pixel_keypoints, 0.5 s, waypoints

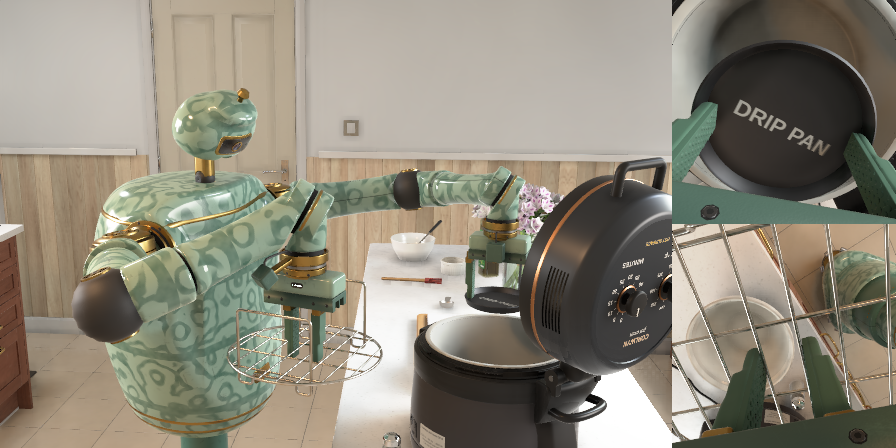R -45 185 1106, 0 98 22, -91 -9 41, 28. L 317 139 1481, 1 97 23, 91 9 -41, 96. Base. Camera 792, 0 -97 -23

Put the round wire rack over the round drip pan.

R468570499474688505462685494 L658667518687760517627743518 B500500500
